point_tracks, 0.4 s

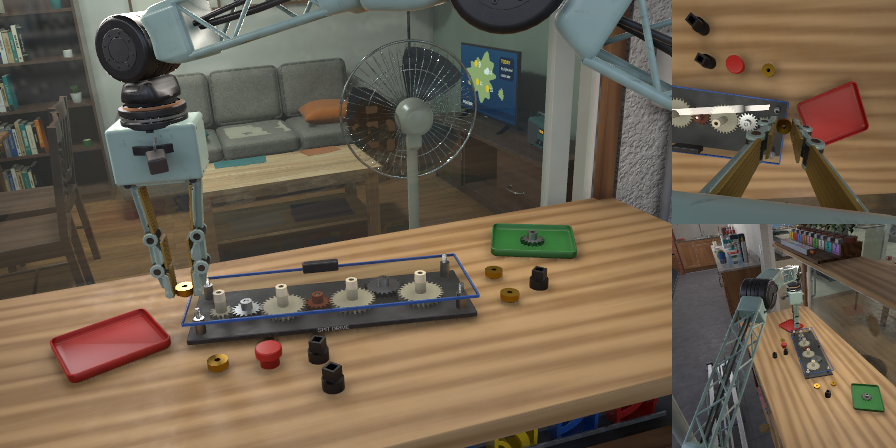R -229 81 940, 7 93 37, -99 9 -4, 28. Base. Camera 495, -7 -93 -36
0: (168.9, 202.2, 0.895)
1: (198.4, 275.6, 0.941)
2: (166.4, 278.7, 0.939)
base: (0.000, 0.000, 0.000)

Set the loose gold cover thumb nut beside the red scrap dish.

0: (147.6, 231.6, 0.824)
1: (169.0, 312.9, 0.863)
2: (158.4, 310.2, 0.873)
